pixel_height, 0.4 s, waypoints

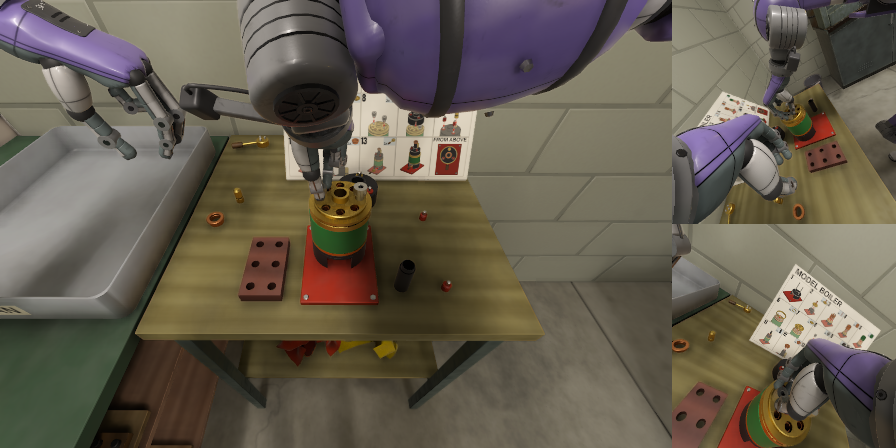R -24 252 302, 1 100 0, 13 0 99, 9, tips 12 33 124, 24 56 125, 5 58 125, -10 43 56. L -225 179 286, 0 100 0, -97 0 -26, 26, tips 15 -27 124, 24 -68 126, 7 -67 125, -10 -40 66. Base. Head 0 48. Camera 412, 0 74 67, 100 0 0

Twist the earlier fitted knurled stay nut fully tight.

R318183160500497500491t513525490i497488495m500486493r499500501 L145144232500500500499t499500500i500501499m500500500r500501499 B500500500 E497497
